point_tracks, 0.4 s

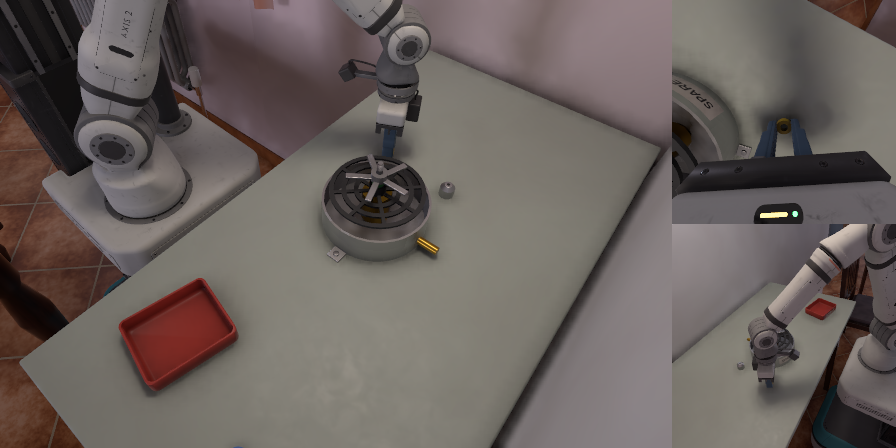R 101 -148 859, -1 62 78, 23 -76 61, 20. Camera 604, 1 -62 -79
0: (395.1, 92.1, 0.765)
1: (386.4, 152.5, 0.847)
2: (389.6, 138.9, 0.871)

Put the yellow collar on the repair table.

0: (394.6, 96.4, 0.772)
1: (386.5, 154.1, 0.856)
2: (388.8, 143.9, 0.875)
